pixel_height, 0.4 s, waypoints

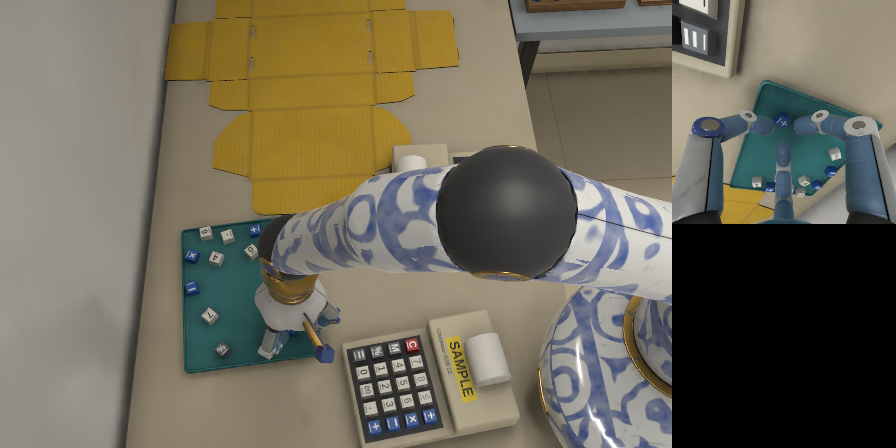R -105 936 343, -10 99 0, -99 -10 1, 25, tips 0 -21 133, 18 10 133, -18 10 132. Base. Camera 974, -4 88 48, 100 4 0

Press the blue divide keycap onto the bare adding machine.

R289325035500503500501t500500500i500500500m500500500 B500500500
